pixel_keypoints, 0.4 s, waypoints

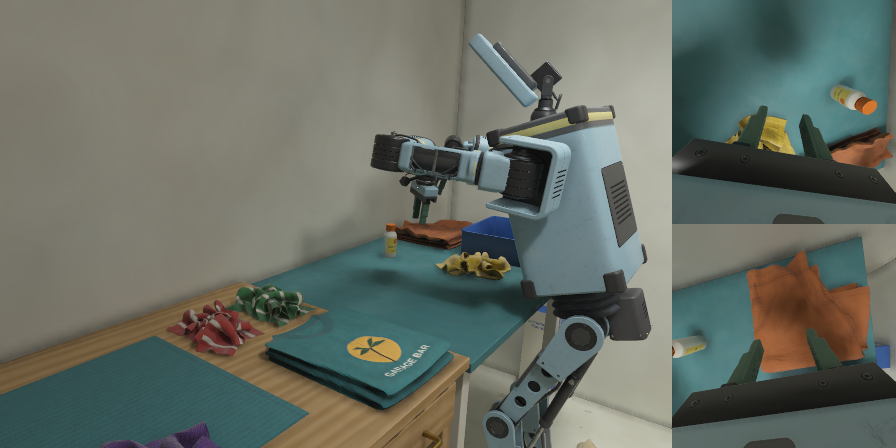R 406 -127 2127, -26 87 42, 63 -18 76, 60. L 278 -20 1736, -10 93 36, -26 -37 89, 46. Base. Camera 1381, 2 -97 -24

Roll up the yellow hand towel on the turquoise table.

R609412498595455496603450498 L588439503579485503588496503 B500500500
